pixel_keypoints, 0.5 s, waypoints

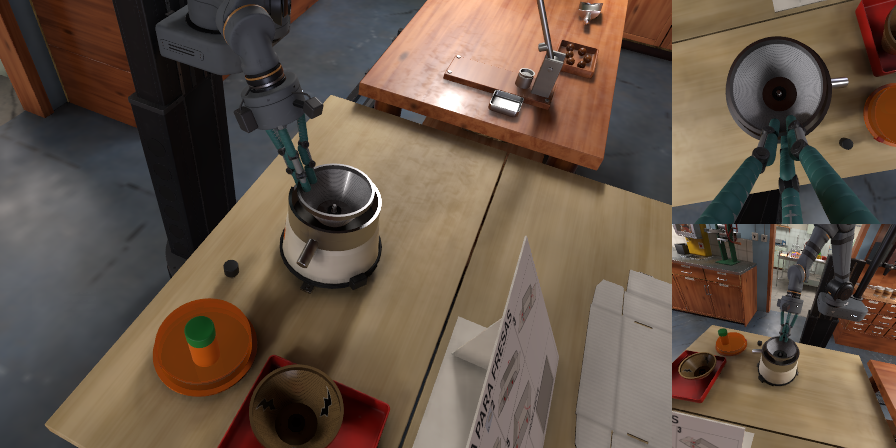R -58 -81 962, 28 77 57, 7 58 -81, 13. Camera 835, 7 -67 -74

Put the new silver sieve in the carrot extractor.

R449352499471426505471445493
